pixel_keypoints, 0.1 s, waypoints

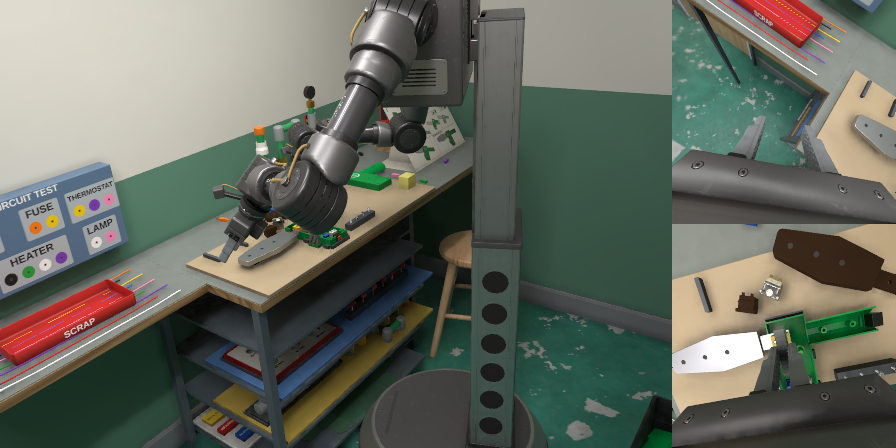R -110 -69 1804, -8 84 53, 62 -38 69, 13. L -248 62 1394, -49 73 49, 26 -41 87, 50. Base. Camera 797, -8 -91 -41

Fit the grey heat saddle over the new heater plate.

R456426489452481492456478487 L415482500399528500387549500 B500500500
